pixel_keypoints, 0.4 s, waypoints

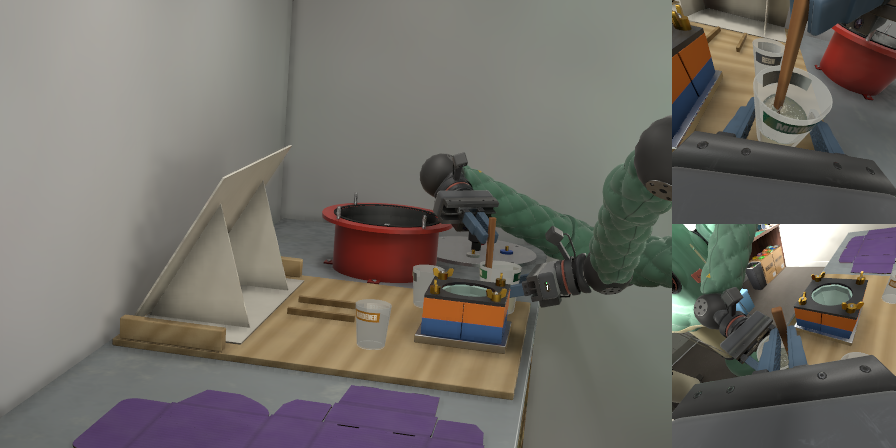R 277 21 2052, 33 56 -76, -92 2 -38, 11. L 294 121 2064, -91 19 36, 33 -17 93, 67. Base. Camera 576, 7 -98 -21

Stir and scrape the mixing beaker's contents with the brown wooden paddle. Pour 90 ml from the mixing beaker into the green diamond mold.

R639459517670511517662511519 L722578500662589499653604501 B500500501
